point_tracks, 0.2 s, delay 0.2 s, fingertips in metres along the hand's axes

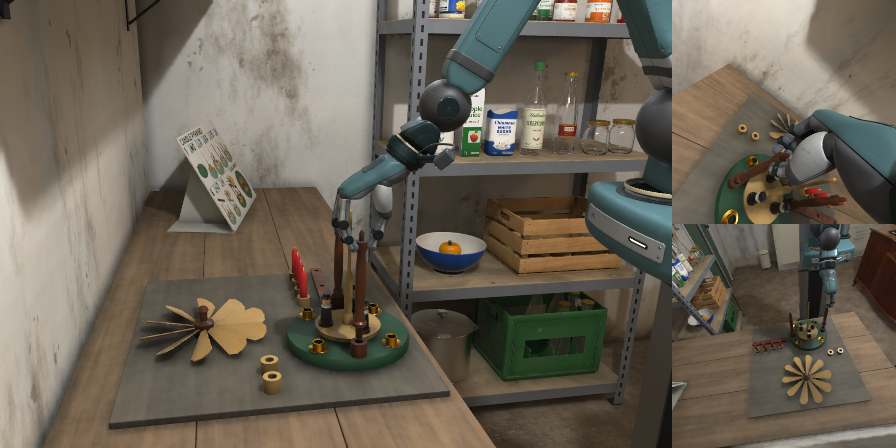R 41 27 922, -2 96 29, -100 -3 2, 11, tips 15 34 125, 24 60 125, 7 60 125. Camera 521, 2 -96 -29
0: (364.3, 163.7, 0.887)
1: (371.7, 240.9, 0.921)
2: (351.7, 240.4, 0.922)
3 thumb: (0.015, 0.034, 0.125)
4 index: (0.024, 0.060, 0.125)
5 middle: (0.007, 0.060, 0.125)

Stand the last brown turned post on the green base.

0: (365.6, 166.9, 0.887)
1: (369.2, 243.6, 0.923)
2: (356.2, 243.2, 0.923)
3 thumb: (0.016, 0.039, 0.123)
4 index: (0.024, 0.058, 0.125)
5 middle: (0.007, 0.057, 0.125)
